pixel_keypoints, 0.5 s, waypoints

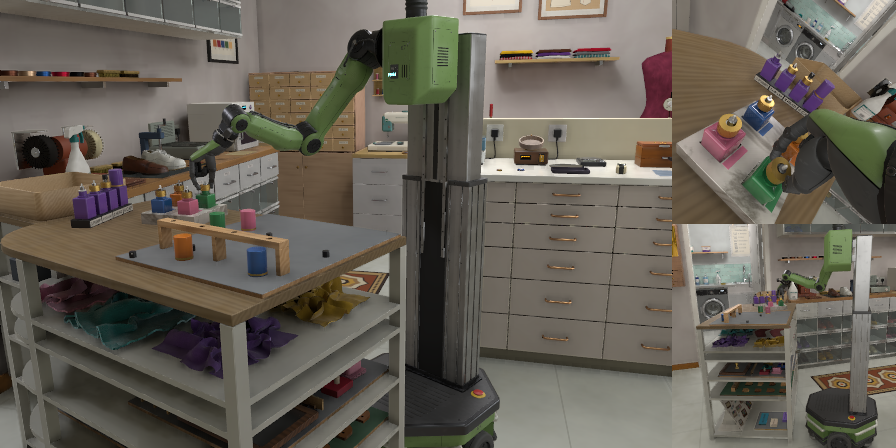R -395 -116 1712, 1 97 22, -99 -1 12, 3, tips 0 34 124, 30 59 125, 7 45 70, -10 42 62. Base. Camera 1260, -2 -97 -24

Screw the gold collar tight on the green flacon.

R366381500371441500367441500t514508498i491491496m500500499r500500500 B500500500
